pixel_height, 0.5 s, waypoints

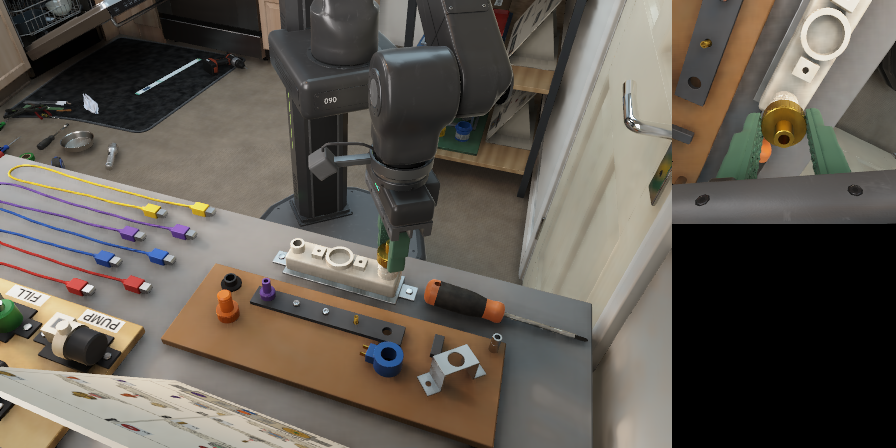R 68 455 450, -1 100 0, -21 0 98, 33. Camera 527, 0 67 74, 100 0 0

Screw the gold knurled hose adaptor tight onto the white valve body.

R389252070500500500490
